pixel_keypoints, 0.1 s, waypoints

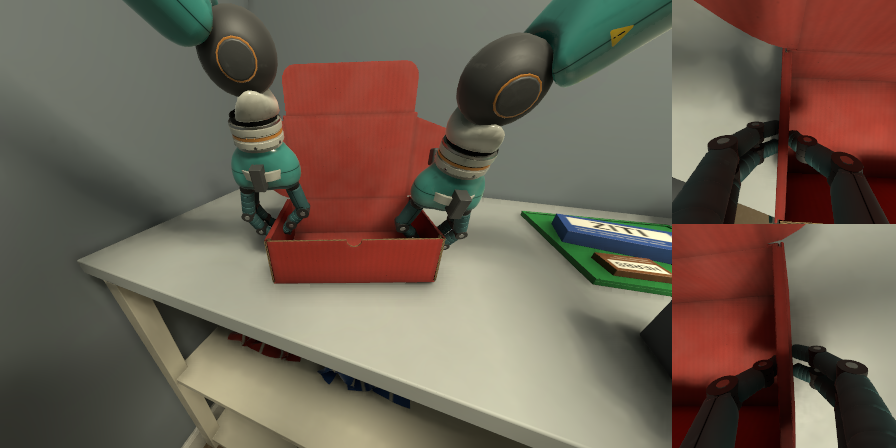R 143 27 381, -4 67 75, 100 5 1, 4, tips 0 -7 143, 12 14 145, -12 15 144. L -93 5 380, 0 72 69, 100 1 -1, 3, tips 0 10 145, 12 -10 146, -12 -10 146. Base. Head 0 28. Camera 1066, 0 -88 -47

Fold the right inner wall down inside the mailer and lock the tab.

R613439500577523499589524499t500518490i500483494m500487496 L429407502449503500439503500t500471482i500527485m500524487 B500500501
